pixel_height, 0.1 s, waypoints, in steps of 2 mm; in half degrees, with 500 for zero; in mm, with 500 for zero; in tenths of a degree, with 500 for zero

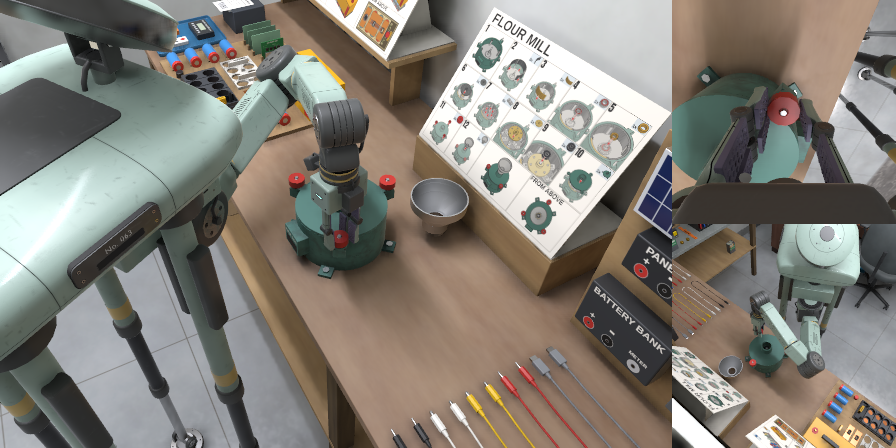R 2 730 688, 0 100 0, -78 0 -62, 32. Base. Camera 1651, 0 71 70, 100 0 0

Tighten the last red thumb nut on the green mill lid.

R339234460499502500468 B500500500
